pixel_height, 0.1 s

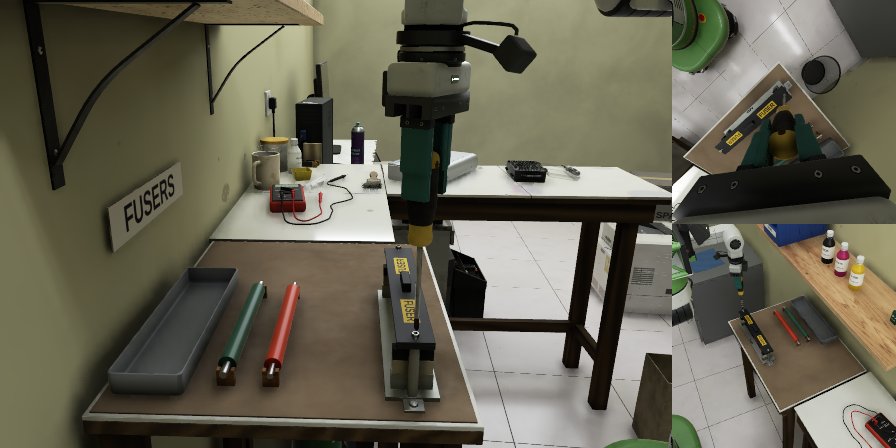R 92 139 567, 0 100 0, -55 0 -83, 31. Base. Camera 398, 0 31 95, 100 0 0

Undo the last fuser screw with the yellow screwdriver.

R423184258500560500491
